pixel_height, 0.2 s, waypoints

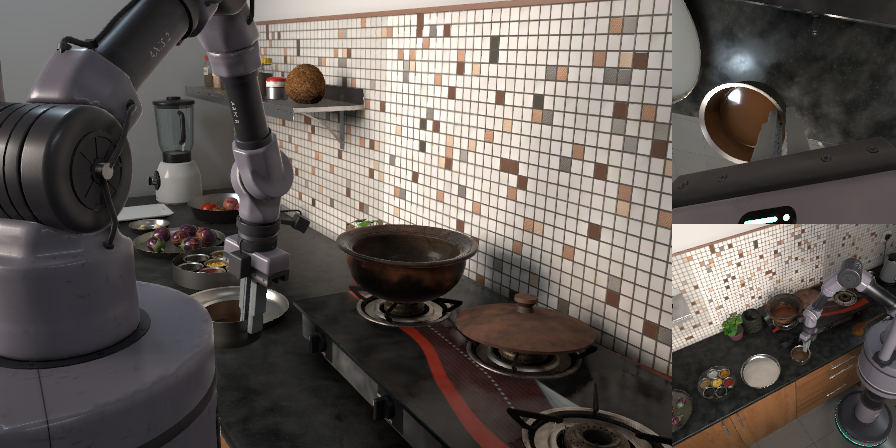R -143 453 1042, -11 99 11, 73 16 -66, 9. Camera 559, 0 26 97, 100 0 0

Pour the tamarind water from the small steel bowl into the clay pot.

R256293155500516501492
